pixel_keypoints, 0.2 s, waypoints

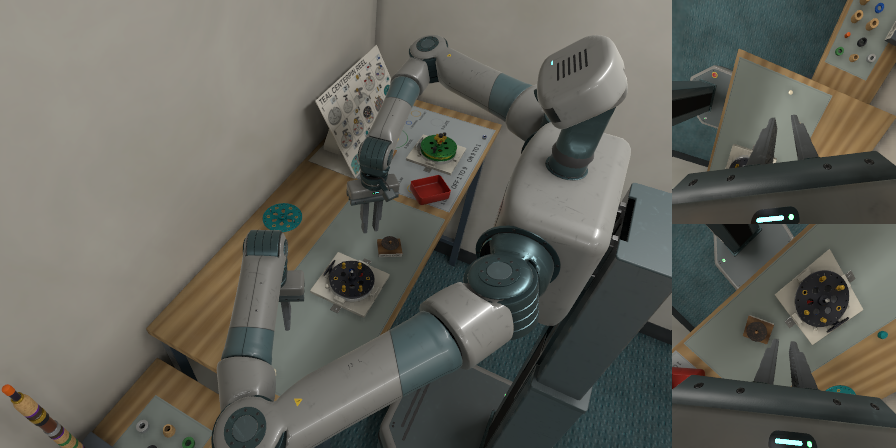R 95 7 1375, 0 68 73, -97 18 -17, 20. L -128 223 1100, 1 68 73, -100 2 0, 27. Base. Camera 1139, -1 -68 -73

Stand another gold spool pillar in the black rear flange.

R540423549545468544531469549 L437600500432647500453646500 B500500500
